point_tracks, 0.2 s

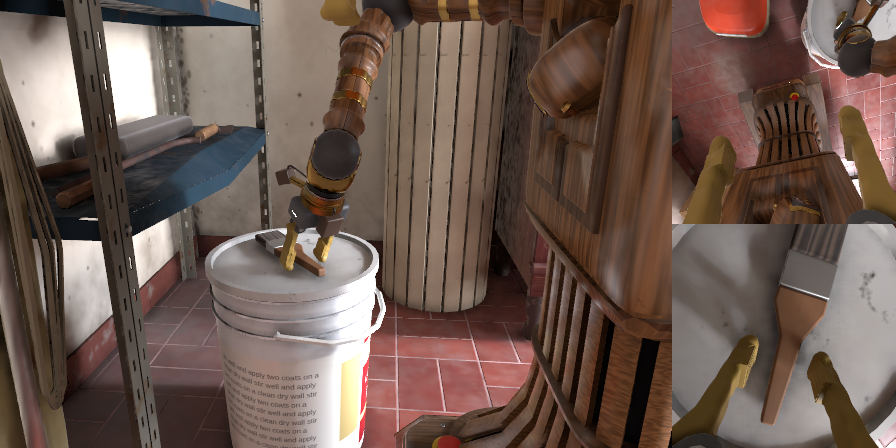R -53 53 879, -26 73 63, 82 -18 54, 51. L 7 -225 547, 0 95 32, 10 -32 94, 100. Camera 729, 0 -95 -32
0: (320.3, 200.5, 0.804)
1: (285.3, 258.9, 0.860)
2: (320.9, 250.1, 0.898)
10: (341.3, -121.6, 0.509)
11: (345.8, 13.8, 0.604)
12: (335.7, 5.8, 0.490)

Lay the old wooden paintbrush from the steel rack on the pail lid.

0: (321.1, 201.6, 0.806)
1: (285.3, 260.1, 0.861)
2: (323.2, 250.5, 0.902)
10: (341.5, -121.5, 0.509)
11: (345.9, 13.9, 0.604)
12: (335.7, 5.8, 0.491)
